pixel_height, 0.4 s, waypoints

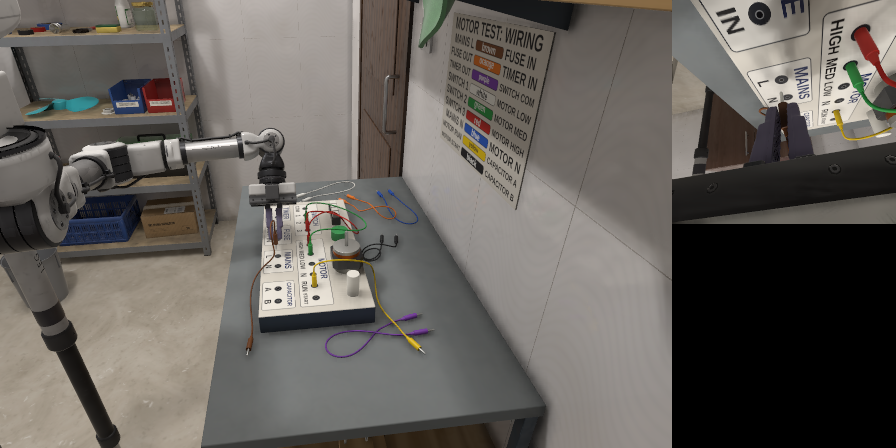R -152 536 887, 6 81 -58, 99 1 12, 9. Base. Camera 636, -1 50 87, 100 1 0

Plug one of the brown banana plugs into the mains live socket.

R274234097500500500491
